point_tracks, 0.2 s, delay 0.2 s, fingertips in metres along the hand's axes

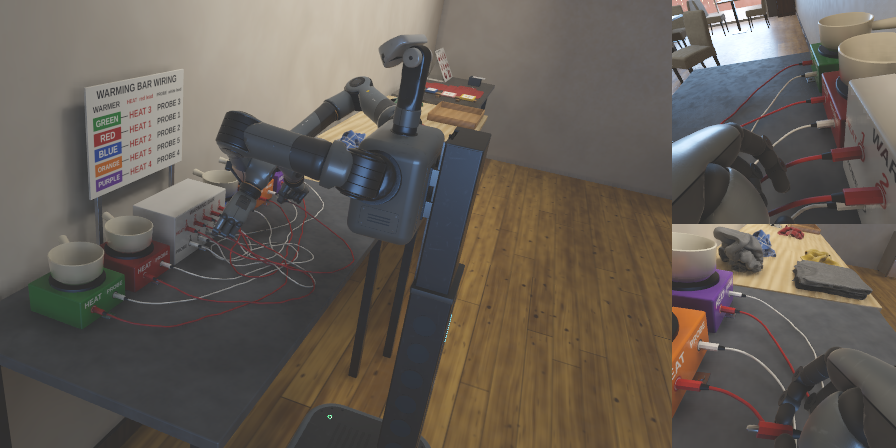R -173 -75 1931, -49 69 53, 60 -18 78, 0, tips 17 33 108, 25 54 110, 6 46 63, -14 43 56. L -336 25 1634, -53 73 44, 6 -48 87, 9, tips 17 -28 107, 26 -64 109, 6 -44 75, -13 -40 66. Base. Camera 827, 13 -90 -41
0: (299.8, 174.6, 1.867)
1: (281.8, 201.3, 1.923)
2: (285.7, 200.4, 1.938)
3 thumb: (0.017, 0.033, 0.108)
4 index: (0.025, 0.054, 0.110)
5 middle: (0.006, 0.046, 0.063)
6 ring: (-0.014, 0.043, 0.056)
10: (236.9, 200.7, 1.582)
11: (219.0, 229.3, 1.647)
12: (216.5, 234.4, 1.621)
13 thumb: (0.017, -0.028, 0.107)
14 index: (0.026, -0.064, 0.109)
15 middle: (0.006, -0.044, 0.075)
16 ring: (-0.013, -0.040, 0.066)
base: (0.000, 0.000, 0.000)

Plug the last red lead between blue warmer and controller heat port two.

0: (298.4, 172.9, 1.855)
1: (280.3, 199.8, 1.911)
2: (284.3, 198.9, 1.927)
3 thumb: (0.022, 0.047, 0.102)
4 index: (0.024, 0.042, 0.102)
5 middle: (0.006, 0.045, 0.062)
6 ring: (-0.014, 0.043, 0.057)
10: (239.9, 193.8, 1.562)
11: (221.6, 223.1, 1.627)
12: (219.2, 228.2, 1.602)
13 thumb: (0.017, -0.028, 0.108)
14 index: (0.025, -0.065, 0.109)
16 ring: (-0.013, -0.040, 0.067)
